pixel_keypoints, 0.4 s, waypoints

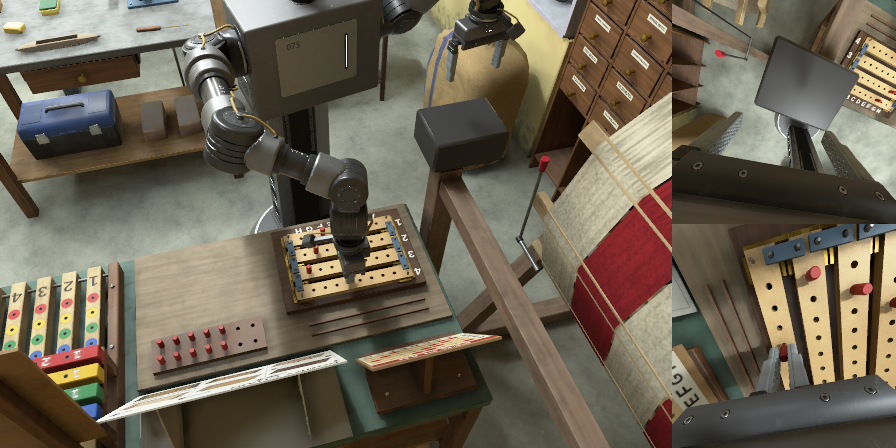R 29 118 1252, 2 63 78, -23 -75 61, 12. L 309 -349 1219, 2 63 78, -92 32 -24, 110. Base. Camera 1129, -2 -63 -78

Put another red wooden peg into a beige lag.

R512534510513587511510573507 L646194500 B500500500
